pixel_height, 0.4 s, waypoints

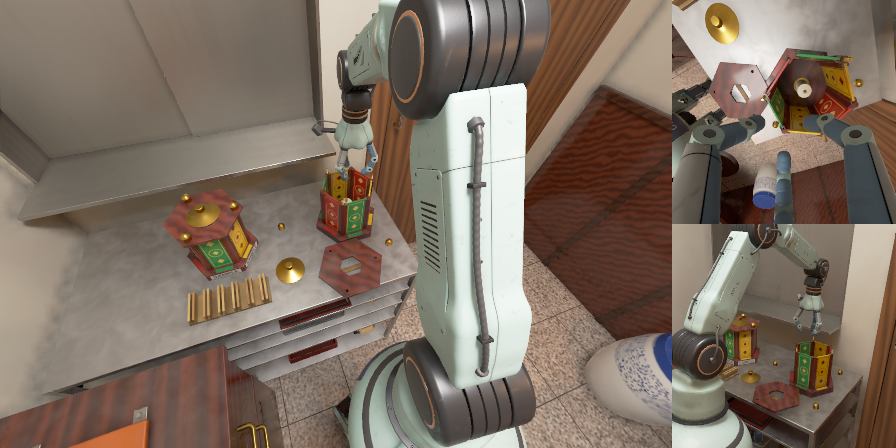R 43 477 571, 0 100 -4, 58 3 81, 49, tips 0 -33 147, 28 17 146, -28 16 146. Base. Head -34 51. Camera 756, 0 78 62, 100 0 0

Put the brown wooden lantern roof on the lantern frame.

R358194246501561497508t500495500i504502500m496502500 B500500500 E501500
